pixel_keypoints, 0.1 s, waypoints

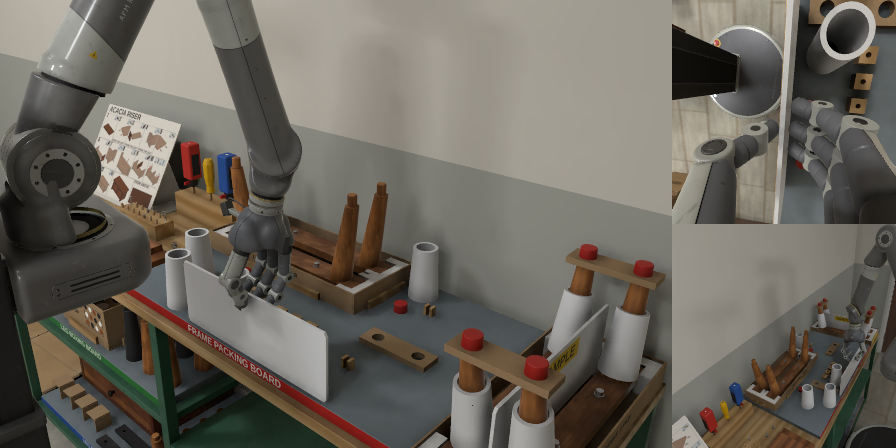R -158 130 1171, -20 89 41, 67 -18 72, 11, tips 0 -18 176, 30 16 178, 0 16 178, -30 17 178. Base. Camera 1515, 0 -92 -39

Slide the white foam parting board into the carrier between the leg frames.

R424518500409606502418601498t500504500i500496500m500496500r500496500 B500500500
